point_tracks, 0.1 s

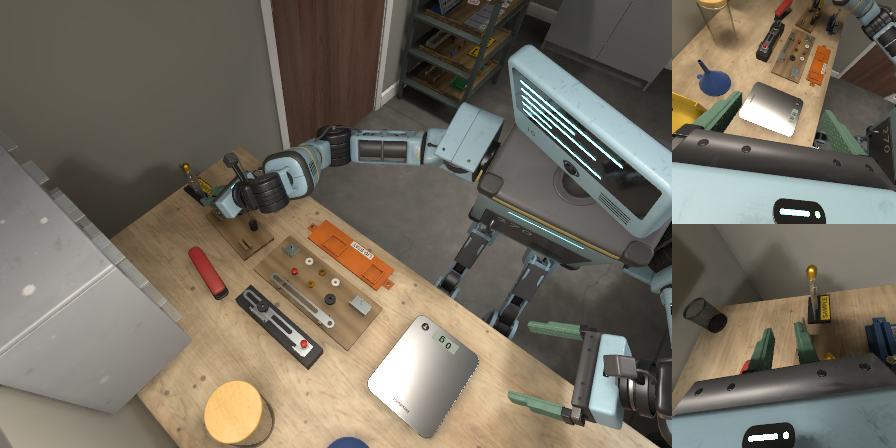R -308 -67 951, -80 0 61, 44 -69 57, 28. L 297 212 596, -67 3 74, 49 -73 48, 110. Base. Camera 917, 0 -54 -84
0: (241.8, 193.6, 0.878)
1: (203.9, 202.1, 0.937)
2: (216.2, 189.3, 0.965)
10: (622.4, 381.2, 0.507)
11: (537.2, 324.3, 0.627)
12: (516.3, 400.4, 0.565)
base: (0.000, 0.000, 0.000)

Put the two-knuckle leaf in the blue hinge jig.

0: (235.3, 196.9, 0.870)
1: (202.9, 201.8, 0.943)
2: (217.3, 189.8, 0.967)
10: (622.7, 380.9, 0.507)
11: (537.4, 324.0, 0.627)
12: (516.4, 400.1, 0.564)
